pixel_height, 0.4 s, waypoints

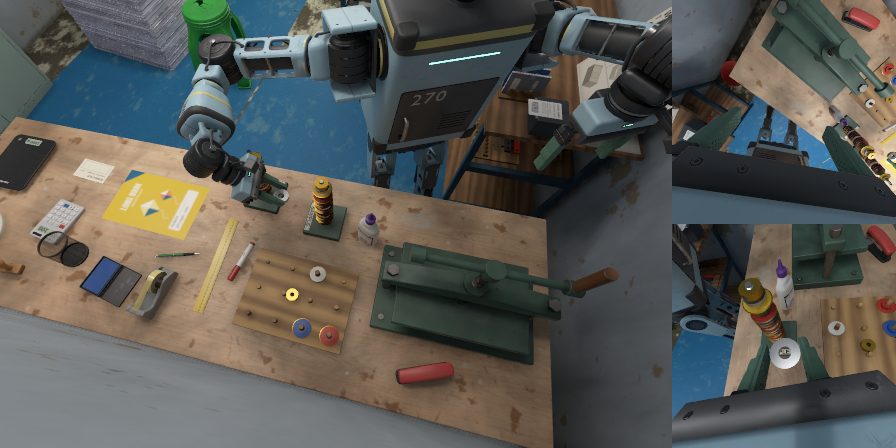R -156 752 439, 71 71 -4, -5 -1 -100, 39. L 415 488 359, 0 100 0, -98 0 -20, 110. Base. Camera 985, -1 91 42, 100 1 0

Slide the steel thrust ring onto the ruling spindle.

R254157269500498499490 L572156496 B500500500
